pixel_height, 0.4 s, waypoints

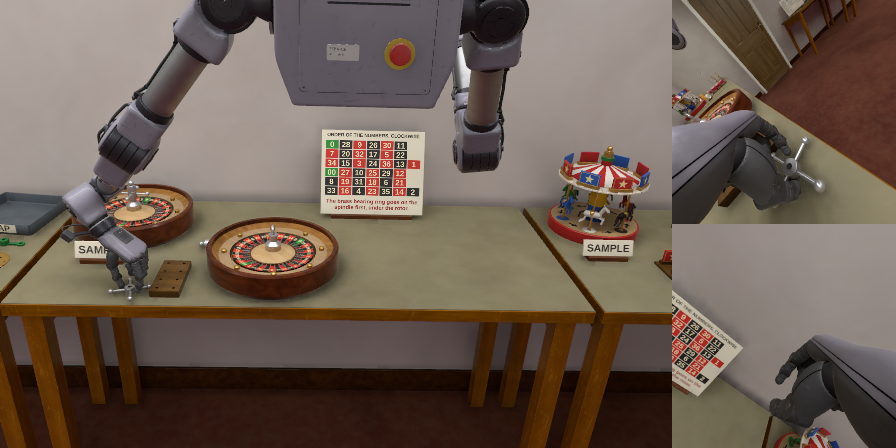R 368 325 1548, 13 98 15, 1 -16 99, 10, tips 15 29 124, 22 64 126, 5 44 74, -11 40 66, -27 38 59. L -472 746 1200, 3 100 -1, -96 3 28, 21, tips 15 -22 124, 23 -72 126, 5 -44 74, -11 -40 66, -27 -38 60. Base. Camera 764, 1 43 90, 100 -3 0

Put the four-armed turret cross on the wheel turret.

R470087439 L130284016500500500496t500497500i500505500m500500500r500500500l500500500 B500500500
